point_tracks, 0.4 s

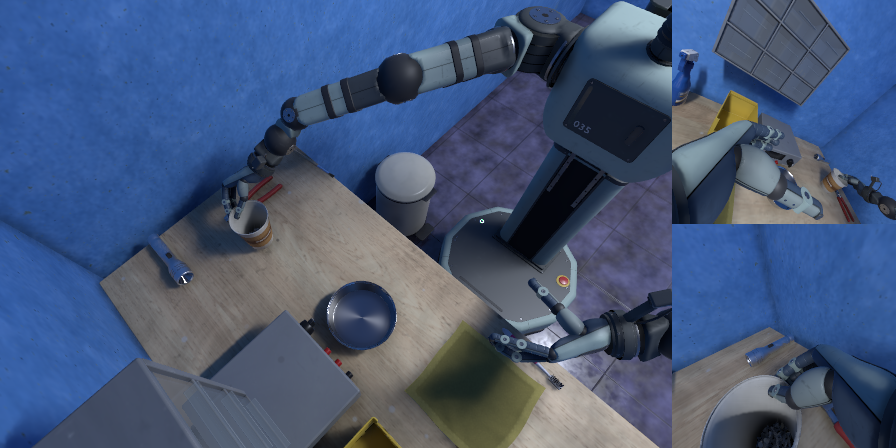R -233 -23 924, -9 99 14, -94 -13 31, 0, tips 13 34 104, 17 46 105, 3 45 105, -11 42 102. L 261 127 581, -73 -50 46, 62 -77 14, 81, tips 13 10 103, 18 -89 104, 3 -89 105, -11 -90 102. Camera 896, -9 -46 -88
0: (236.5, 160.5, 0.907)
1: (237.4, 213.6, 0.921)
2: (229.8, 212.5, 0.927)
3: (0.013, 0.034, 0.104)
4: (0.017, 0.046, 0.105)
5: (0.003, 0.045, 0.105)
6: (-0.011, 0.042, 0.102)
10: (601.3, 366.1, 0.526)
11: (534.2, 283.4, 0.589)
12: (495.7, 339.3, 0.574)
13: (0.013, 0.010, 0.103)
14: (0.018, -0.089, 0.104)
15: (0.003, -0.089, 0.105)
16: (-0.011, -0.090, 0.102)

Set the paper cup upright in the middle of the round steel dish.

0: (241.4, 165.8, 0.853)
1: (251.1, 221.6, 0.865)
2: (242.5, 222.0, 0.870)
3: (0.014, 0.043, 0.102)
4: (0.017, 0.042, 0.104)
5: (0.003, 0.043, 0.104)
6: (-0.010, 0.040, 0.102)
10: (601.7, 366.2, 0.526)
11: (534.6, 283.4, 0.588)
12: (496.0, 339.3, 0.574)
